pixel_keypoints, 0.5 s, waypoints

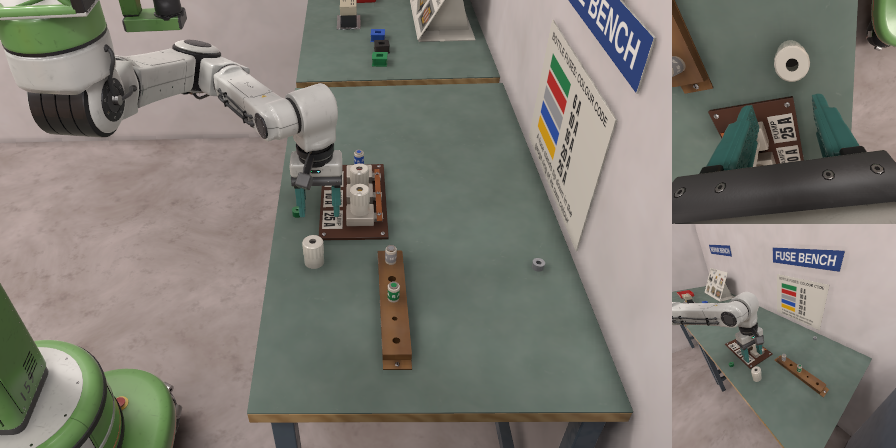R -33 -31 1196, 4 75 66, -100 2 4, 57. Base. Camera 871, -4 -76 -65

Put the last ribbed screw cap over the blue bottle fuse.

R470436496493503503456515489 B500500500
